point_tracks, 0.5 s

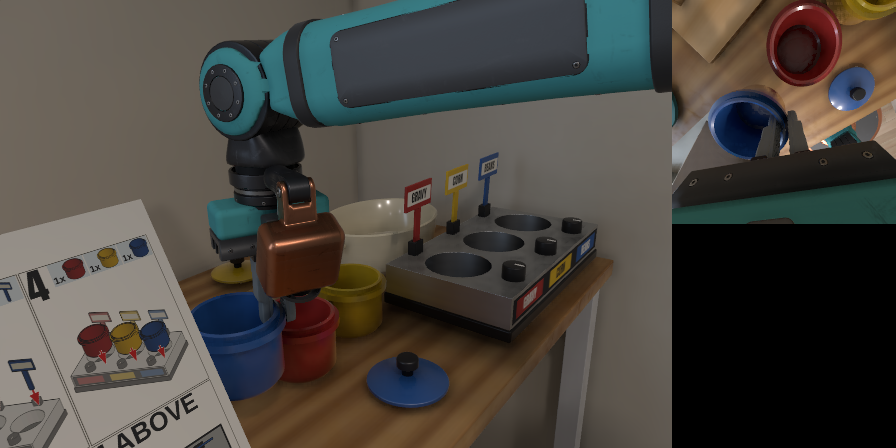R -61 89 550, 4 95 32, 91 -16 37, 12. Camera 380, -4 -95 -31
0: (266.9, 197.6, 0.512)
1: (261.3, 312.2, 0.544)
2: (290.8, 305.3, 0.556)

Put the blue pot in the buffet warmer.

0: (363.4, 132.0, 0.545)
1: (357.1, 242.0, 0.581)
2: (374.8, 240.2, 0.585)
